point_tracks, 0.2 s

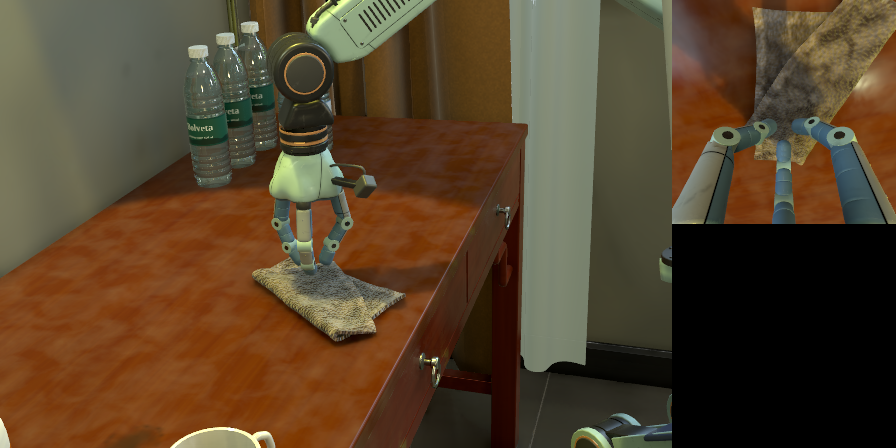R -32 43 1165, 5 92 39, -91 20 -36, 21, tips 0 -18 147, 17 9 147, -16 9 147. Camera 537, -6 -92 -39
0: (305.1, 169.6, 1.118)
1: (325.2, 253.0, 1.173)
2: (296.1, 259.8, 1.158)
3: (0.000, -0.018, 0.147)
4: (0.017, 0.009, 0.147)
5: (-0.016, 0.009, 0.147)

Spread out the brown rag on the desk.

0: (340.5, 166.8, 1.093)
1: (352.8, 254.0, 1.145)
2: (327.7, 258.3, 1.133)
3: (0.000, -0.015, 0.146)
4: (0.014, 0.008, 0.146)
5: (-0.013, 0.008, 0.146)
